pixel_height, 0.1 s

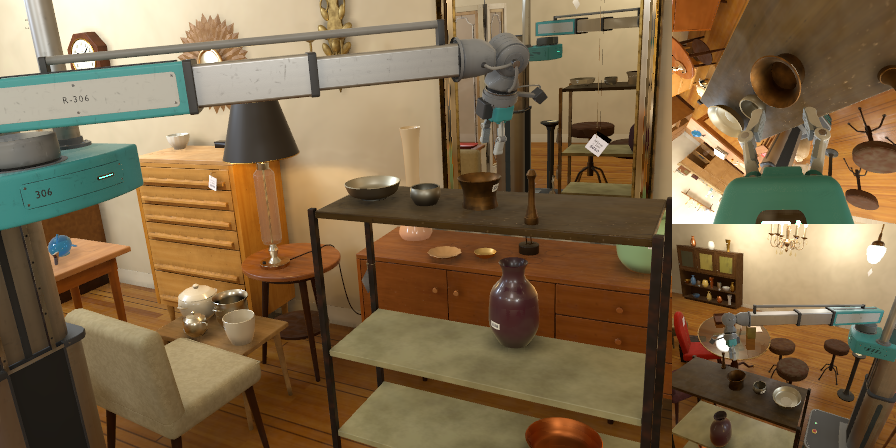R 307 240 1288, -9 94 34, 30 35 -89, 42. Camera 385, -3 29 96, 100 9 0

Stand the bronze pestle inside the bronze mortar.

R499146142494503490499
